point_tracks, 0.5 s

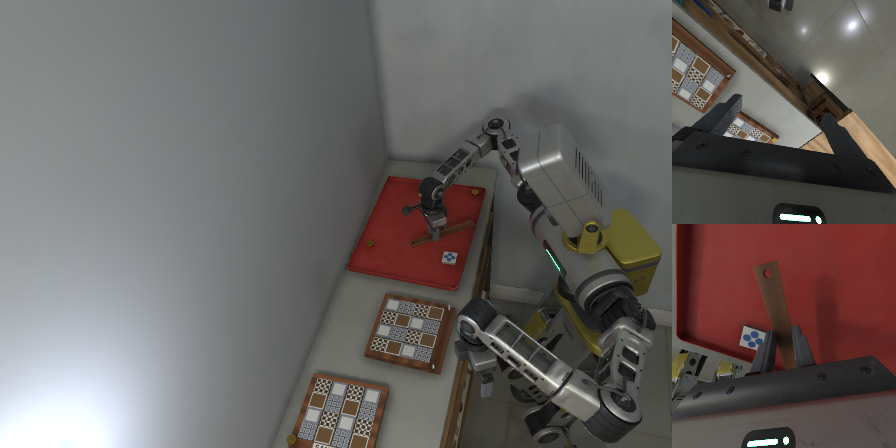R 328 34 1860, 16 68 71, -29 -65 70, 23. L 317 329 1260, 16 69 71, 19 68 -71, 110. Base. Camera 1466, -16 -69 -71
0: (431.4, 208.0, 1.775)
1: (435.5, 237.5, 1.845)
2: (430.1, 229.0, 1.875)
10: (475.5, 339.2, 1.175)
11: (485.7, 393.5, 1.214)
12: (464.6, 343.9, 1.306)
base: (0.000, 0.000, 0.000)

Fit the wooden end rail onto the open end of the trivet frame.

0: (432.5, 235.8, 1.689)
1: (437.5, 264.1, 1.763)
2: (430.5, 257.9, 1.785)
10: (475.7, 339.2, 1.175)
11: (485.8, 393.5, 1.214)
12: (464.7, 343.9, 1.306)
